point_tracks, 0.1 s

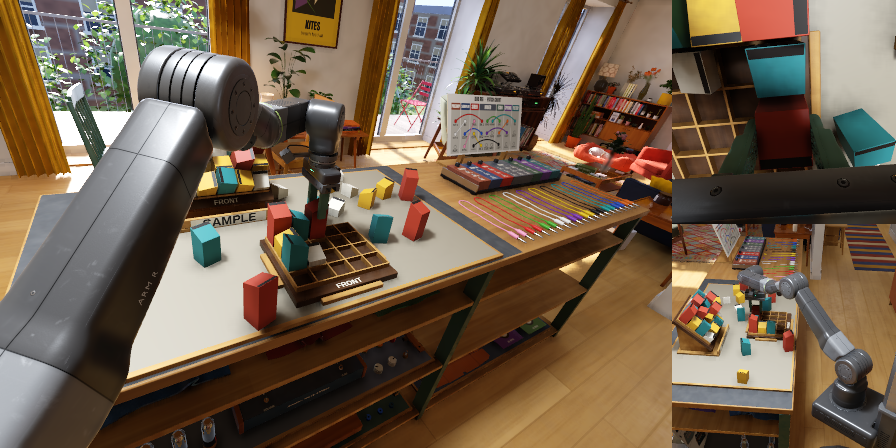R -49 -38 820, -13 85 51, -49 -51 71, 44. Base. Camera 515, 14 -85 -51
0: (320.9, 163.3, 0.758)
1: (321.5, 214.2, 0.797)
2: (310.2, 202.2, 0.843)
base: (0.000, 0.000, 0.000)

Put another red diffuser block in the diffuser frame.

0: (321.1, 163.6, 0.759)
1: (323.0, 215.9, 0.792)
2: (309.1, 201.1, 0.848)
